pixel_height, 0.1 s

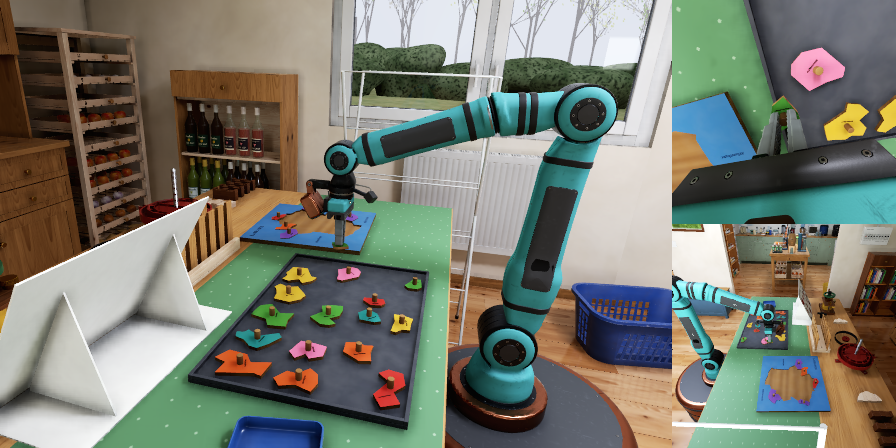R 26 444 1127, 0 100 -1, -25 -1 -97, 10. Camera 527, 1 33 94, 100 -4 0

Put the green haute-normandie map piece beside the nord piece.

R326230082501500500490
